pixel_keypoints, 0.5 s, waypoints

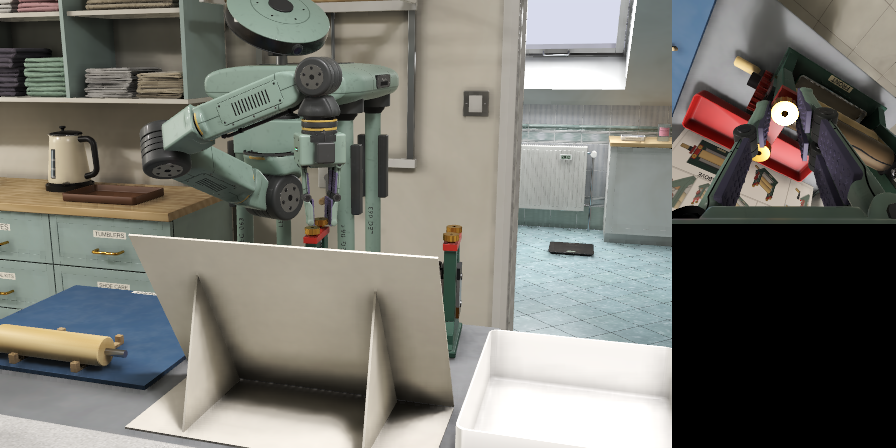R -28 -17 1360, 1 98 22, 96 -7 26, 25. Base. Camera 1358, -1 -98 -22

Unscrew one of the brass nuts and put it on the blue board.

R484386500477488494492482506 B500500500
